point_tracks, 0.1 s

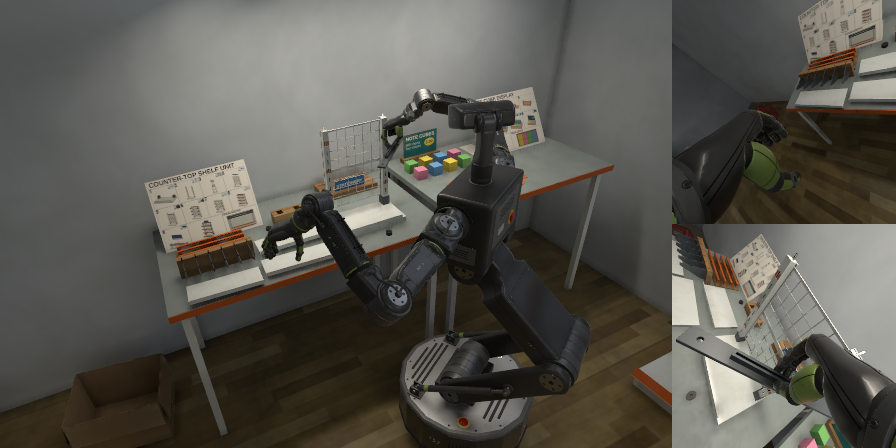R 220 -309 1793, 0 82 57, -91 -24 33, 7, tips 14 34 124, 24 56 126, 6 58 125, -10 42 56, -22 41 51. L -141 85 1287, -1 82 57, 93 22 -29, 56, tips 15 -11 124, 21 -82 125, 4 -83 125, -13 -82 122, -27 -85 109. Base. Camera 1798, -7 -84 -53
0: (392.8, 115.8, 1.725)
1: (393.8, 145.4, 1.789)
2: (387.2, 144.2, 1.798)
3: (0.014, 0.034, 0.124)
4: (0.024, 0.056, 0.126)
5: (0.006, 0.058, 0.125)
6: (-0.010, 0.042, 0.056)
7: (-0.022, 0.041, 0.051)
10: (283.2, 217.7, 1.220)
11: (297.6, 256.1, 1.276)
12: (273.3, 249.7, 1.299)
13: (0.015, -0.011, 0.124)
14: (0.021, -0.082, 0.125)
15: (0.004, -0.083, 0.125)
16: (-0.013, -0.082, 0.122)
17: (-0.027, -0.085, 0.109)
base: (0.000, 0.000, 0.000)

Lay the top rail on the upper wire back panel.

0: (386.6, 105.1, 1.690)
1: (387.0, 135.5, 1.755)
2: (382.4, 134.4, 1.764)
3: (0.016, 0.046, 0.121)
4: (0.022, 0.049, 0.124)
5: (0.006, 0.054, 0.123)
7: (-0.021, 0.041, 0.051)
10: (283.1, 217.9, 1.219)
11: (297.5, 256.2, 1.276)
12: (273.2, 249.9, 1.298)
13: (0.015, -0.010, 0.124)
14: (0.021, -0.083, 0.125)
